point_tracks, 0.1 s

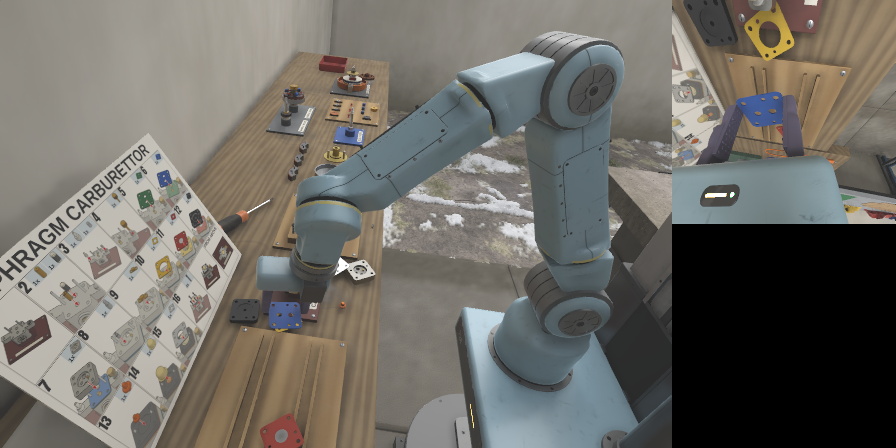R -55 129 622, -23 76 61, 96 9 26, 50. Camera 579, 8 -79 -60
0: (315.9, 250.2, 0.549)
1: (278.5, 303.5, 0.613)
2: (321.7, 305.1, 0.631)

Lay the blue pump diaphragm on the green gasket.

0: (312.7, 242.0, 0.544)
1: (278.3, 291.4, 0.618)
2: (319.6, 300.0, 0.623)
